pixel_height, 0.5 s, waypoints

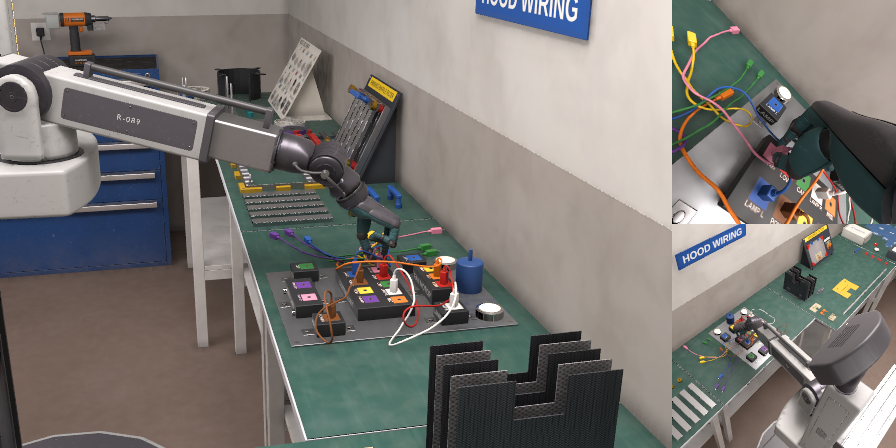R 85 619 1596, -1 100 -6, 96 3 29, 0, tips 14 37 122, 16 60 122, 7 33 74, -8 29 67, -17 31 60. Base. Camera 678, 0 33 95, 100 0 0

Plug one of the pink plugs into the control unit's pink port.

R377255058496500499500t502509497i501494498m500500499r500500497l501500501 B500500500
